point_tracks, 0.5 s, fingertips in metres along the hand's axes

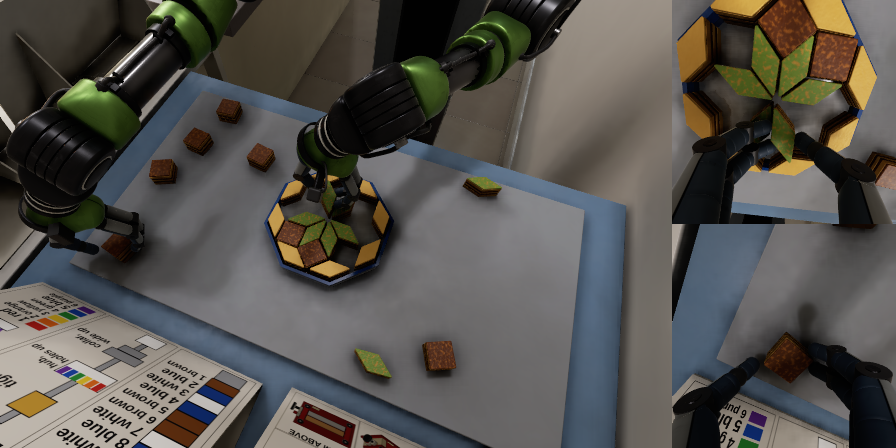R -374 33 590, 0 44 90, 97 -21 10, 52, tips 0 -35 146, 12 34 147, -12 34 146. L -13 -53 611, 0 44 90, -95 -28 13, 20, tips 0 19 145, 12 -21 147, -12 -15 146. Base. Camera 587, 0 -44 -90
0: (61.8, 208.3, 0.482)
1: (89.0, 247.3, 0.586)
2: (134.0, 238.1, 0.593)
3 thumb: (0.000, -0.035, 0.146)
4 index: (0.012, 0.034, 0.147)
5 middle: (-0.012, 0.034, 0.146)
10: (326.3, 148.9, 0.503)
11: (316.7, 189.5, 0.614)
12: (338.8, 195.6, 0.608)
13 thumb: (0.000, 0.019, 0.145)
14 index: (0.012, -0.021, 0.147)
15 middle: (-0.012, -0.015, 0.146)
base: (0.000, 0.000, 0.000)

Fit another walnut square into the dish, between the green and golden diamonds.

0: (61.8, 208.4, 0.482)
1: (93.5, 246.4, 0.587)
2: (129.5, 239.1, 0.593)
3 thumb: (0.000, -0.030, 0.146)
4 index: (0.012, 0.029, 0.147)
5 middle: (-0.012, 0.026, 0.147)
10: (326.3, 148.9, 0.503)
11: (314.0, 188.7, 0.614)
12: (341.6, 196.4, 0.608)
13 thumb: (0.000, 0.025, 0.145)
14 index: (0.012, -0.026, 0.147)
15 middle: (-0.012, -0.021, 0.146)
